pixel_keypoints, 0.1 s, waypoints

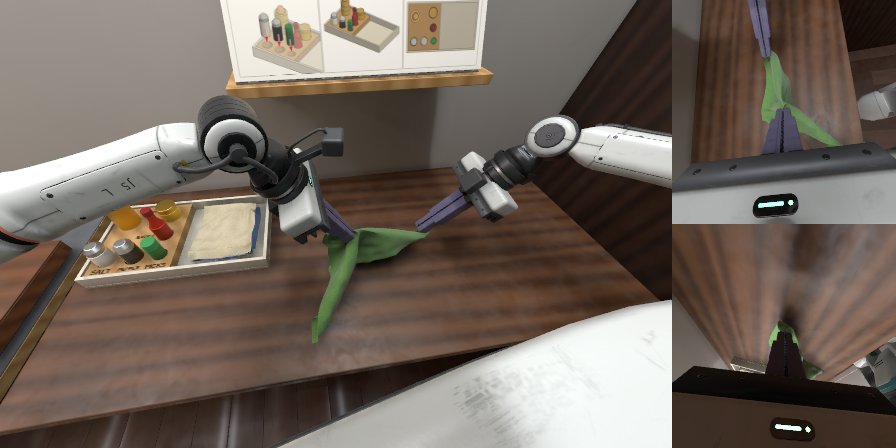R 198 3 549, -55 53 65, 15 82 -55, 2. L 17 17 450, 48 42 77, 21 80 -57, 2. Base. Head -19 49. Camera 1305, 0 -66 -75

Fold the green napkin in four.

R645443426589490432592499438 L461455427505510445503498438 B500500500 E501500
